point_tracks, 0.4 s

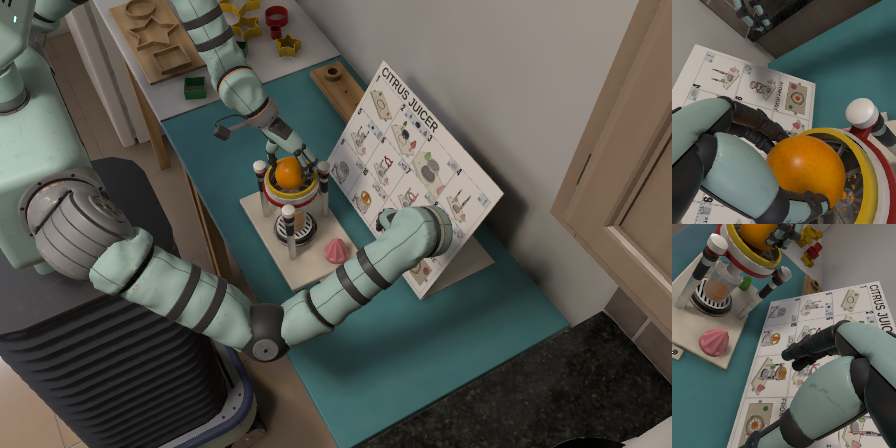R 93 41 1166, 0 59 81, -21 -79 57, 81, tips 12 -8 104, 18 86 105, 3 86 105. L -90 -109 1293, 1 59 81, -92 -30 23, 49, tips 18 -9 104, 18 -71 105, 2 -71 104. Base. Camera 1999, -1 -59 -81
0: (392.2, 204.7, 1.069)
1: (395.1, 269.7, 1.137)
2: (380.5, 223.6, 1.195)
3: (0.012, -0.008, 0.104)
4: (0.018, 0.086, 0.105)
5: (0.003, 0.086, 0.105)
10: (284.4, 124.1, 1.196)
11: (273.2, 162.5, 1.301)
12: (305.0, 172.4, 1.285)
13: (0.018, -0.009, 0.104)
14: (0.018, -0.071, 0.105)
15: (0.002, -0.071, 0.104)
base: (0.000, 0.000, 0.000)

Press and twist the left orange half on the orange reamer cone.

0: (392.6, 203.3, 1.071)
1: (395.4, 268.3, 1.139)
2: (380.9, 222.4, 1.197)
4: (0.018, 0.085, 0.105)
10: (284.7, 123.6, 1.204)
11: (281.2, 158.9, 1.313)
12: (297.5, 175.0, 1.288)
13: (0.018, -0.043, 0.095)
14: (0.017, -0.049, 0.101)
15: (0.003, -0.060, 0.103)
